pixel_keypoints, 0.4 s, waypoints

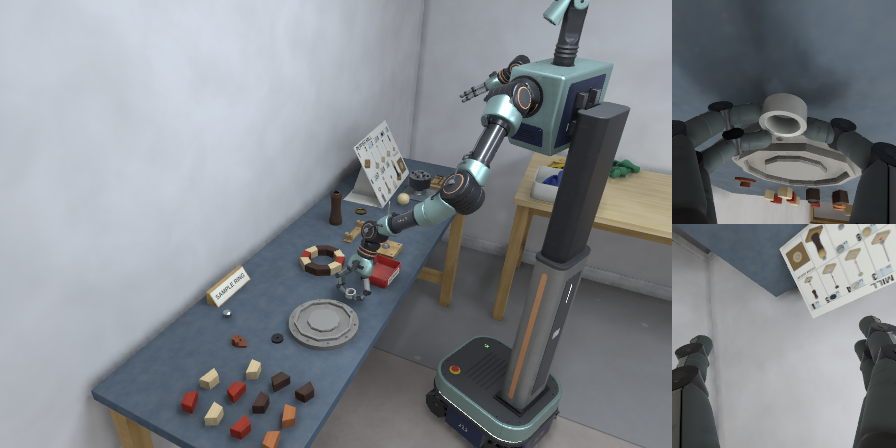R 604 -545 2098, -50 33 80, -82 11 -56, 126, tips 0 -75 146, 12 74 147, -12 74 147. L 41 235 1593, -36 90 24, 72 43 -54, 26, tips 0 23 129, 12 -24 131, -12 -17 129. Base. Camera 1028, 2 -86 -50

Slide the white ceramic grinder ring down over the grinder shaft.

R659288500648312500626310500 L530521497519572505513564502t500496498i500506498m500499500
